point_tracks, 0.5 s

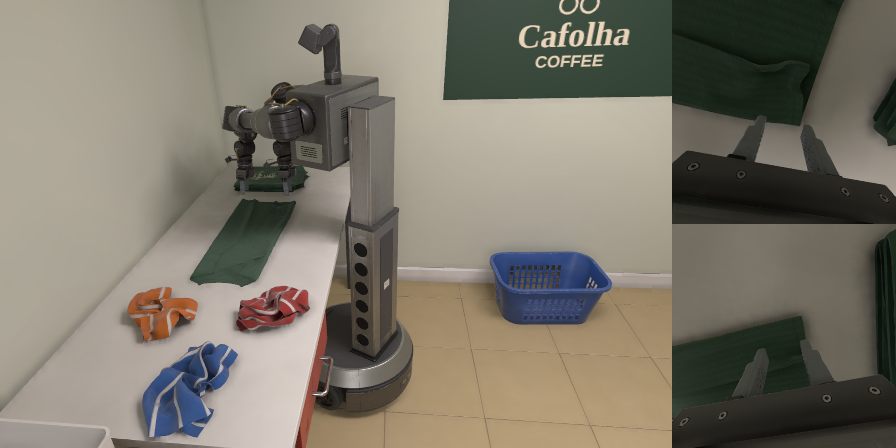R -429 -160 2178, -10 88 47, 12 -46 88, 43. L -222 -153 2145, 5 89 46, 12 -46 88, 47. Base. Camera 1723, -4 -89 -46
0: (243.6, 164.9, 2.121)
1: (241.5, 191.5, 2.150)
2: (245.5, 186.2, 2.206)
10: (284.4, 165.3, 2.090)
11: (288.5, 187.0, 2.175)
12: (285.4, 192.8, 2.116)
base: (0.000, 0.000, 0.000)

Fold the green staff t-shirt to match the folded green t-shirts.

0: (244.3, 168.4, 2.144)
1: (242.1, 195.1, 2.166)
2: (246.3, 189.9, 2.227)
10: (285.2, 169.8, 2.102)
11: (289.2, 191.1, 2.186)
12: (286.2, 197.0, 2.127)
